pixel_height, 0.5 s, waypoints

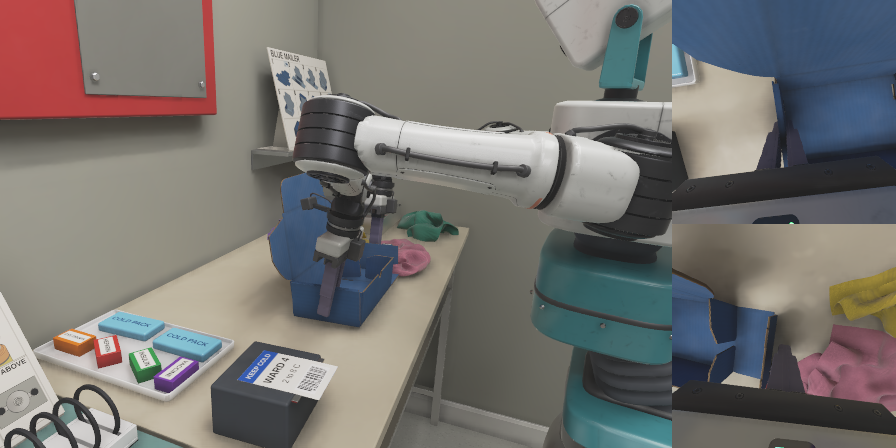R 112 395 1111, -7 98 -17, 38 18 91, 0. L -9 395 803, -16 98 7, 38 0 92, 9. Base. Camera 429, 1 27 96, 100 -3 0

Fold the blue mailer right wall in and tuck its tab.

R371264014501500500504 L325307033499500499498
